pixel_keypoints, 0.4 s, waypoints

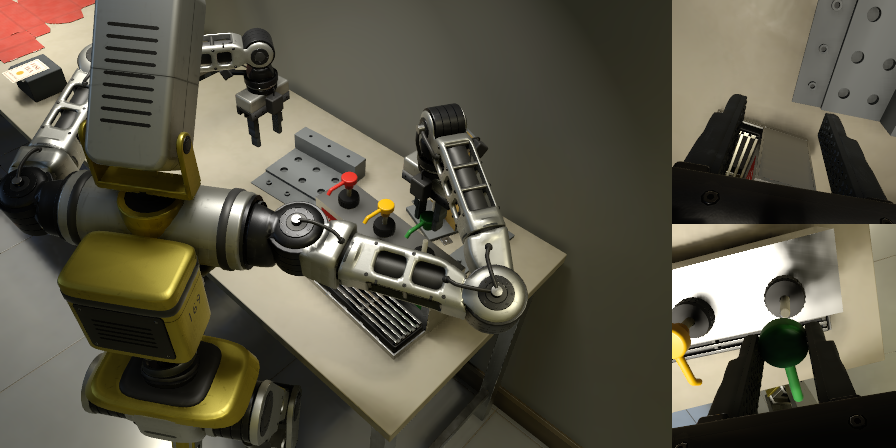R 170 -12 1114, 0 70 72, 65 55 -53, 32. L -152 -198 1341, 0 70 71, 66 -54 53, 54. Base. Camera 1062, 0 -70 -72

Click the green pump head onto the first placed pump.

R597440525581502521597520525 L426295500442353501418376500 B500500500
